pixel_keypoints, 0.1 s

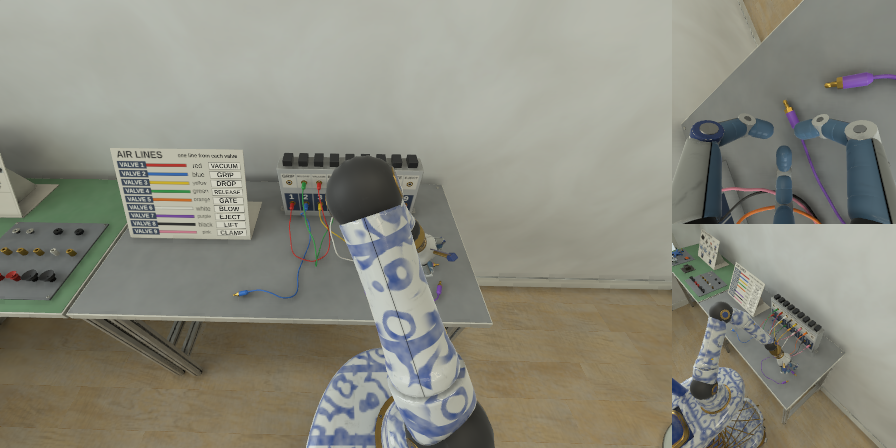R 286 104 841, 50 36 79, -73 66 17, 26, tips 0 -21 133, 18 11 132, -18 11 133. Base. Head 0 48. Camera 1593, 0 -67 -74

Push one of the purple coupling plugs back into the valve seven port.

R581532503598541500584558503t500500500i500500500m500500500 B500500500
